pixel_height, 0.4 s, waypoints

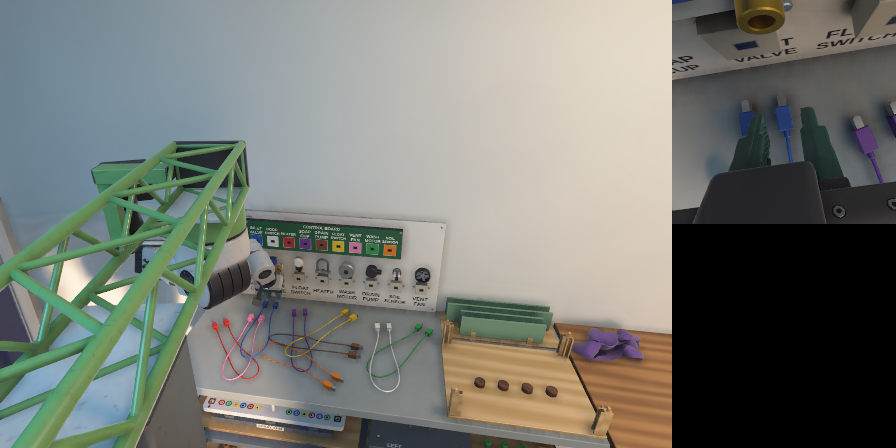R -226 863 1268, 7 85 53, 99 0 -14, 29. Base. Camera 930, 0 42 91, 100 0 0

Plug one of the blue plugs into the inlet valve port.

R274303021525498497500 B500500500
